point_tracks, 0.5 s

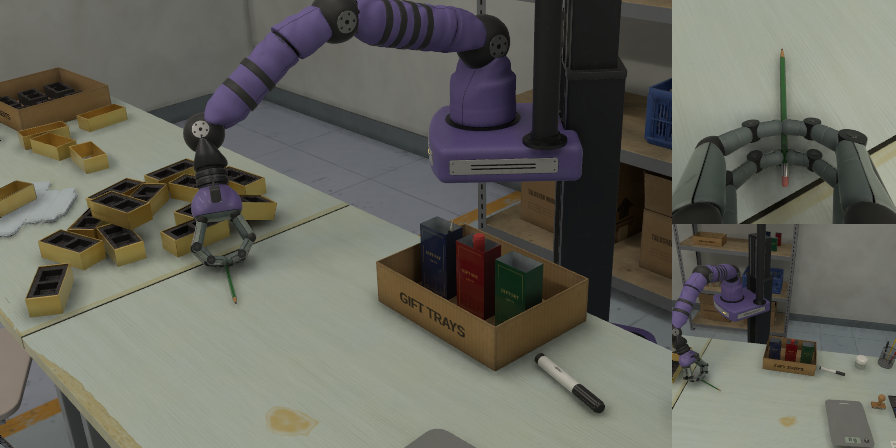R -198 78 1600, 18 98 -12, -97 16 -17, 0, tips 18 -8 130, 18 5 130, -18 9 131, -18 -9 130. Camera 763, -8 -90 -44
0: (214.9, 201.5, 1.614)
1: (231.4, 265.0, 1.601)
2: (220.5, 266.9, 1.598)
3: (0.018, -0.008, 0.130)
4: (0.018, 0.005, 0.130)
5: (-0.018, 0.009, 0.131)
6: (-0.018, -0.009, 0.130)

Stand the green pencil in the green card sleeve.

0: (229.5, 195.9, 1.635)
1: (254.0, 256.0, 1.629)
2: (243.7, 259.0, 1.622)
3: (0.018, -0.007, 0.129)
4: (0.018, 0.003, 0.129)
5: (-0.018, 0.005, 0.129)
6: (-0.018, -0.005, 0.129)
